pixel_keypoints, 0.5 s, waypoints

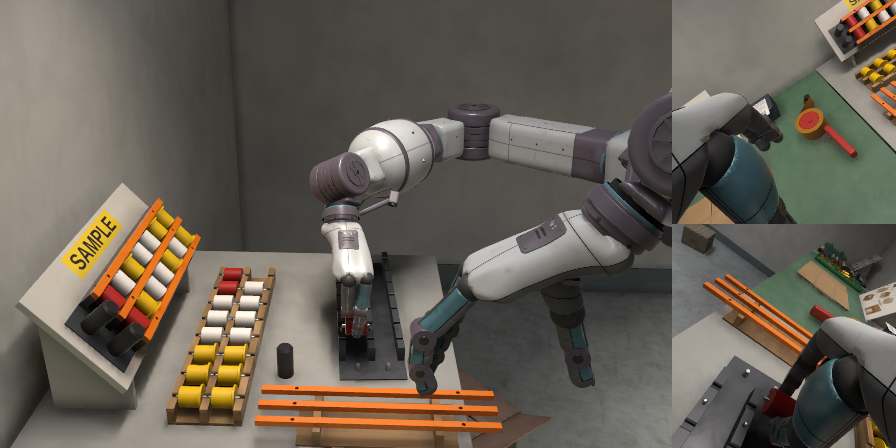R 34 167 1199, 1 94 33, 4 33 -94, 14, tips 21 34 153, 23 81 155, 9 56 78. L 156 134 641, 0 91 42, 100 2 -4, 119, tips 22 14 152, 30 -130 154, 6 -130 154. Base. Camera 726, 0 -91 -42

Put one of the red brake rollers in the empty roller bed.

R521556505519647500520655511t501507498i501494498m500500500 L680543500 B500500500
